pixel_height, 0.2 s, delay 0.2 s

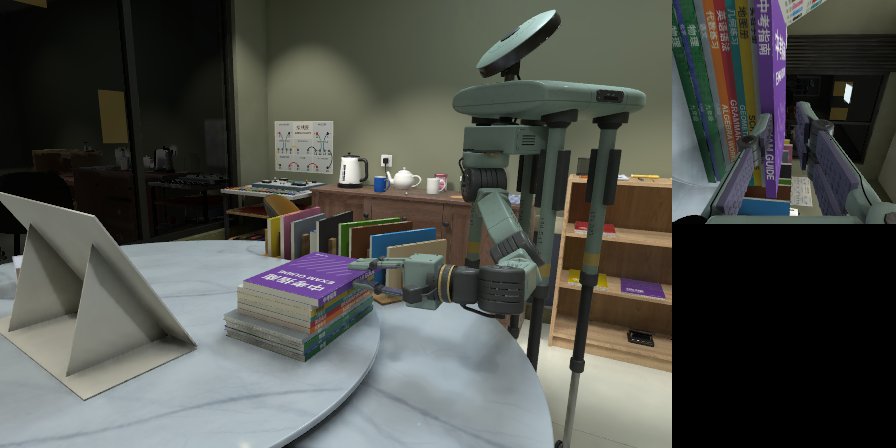R 52 257 758, -85 8 51, -7 -100 4, 25. Base. Camera 379, 0 21 98, 100 -1 0

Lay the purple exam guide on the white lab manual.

R354272123500500500500 B500500500
